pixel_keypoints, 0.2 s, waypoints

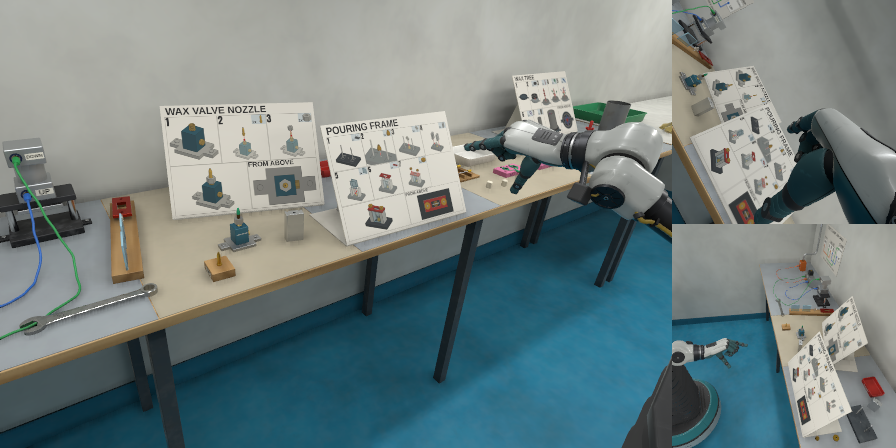R 293 -106 823, -29 31 91, -74 -68 -1, 72, tips 15 -12 123, 15 106 124, 6 43 74, -10 40 66, -21 39 60. Base. Camera 1382, 5 -88 -47

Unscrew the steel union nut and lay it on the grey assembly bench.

R686400528666482502629441517t500500500i500500500m500500500r500499500l501499501
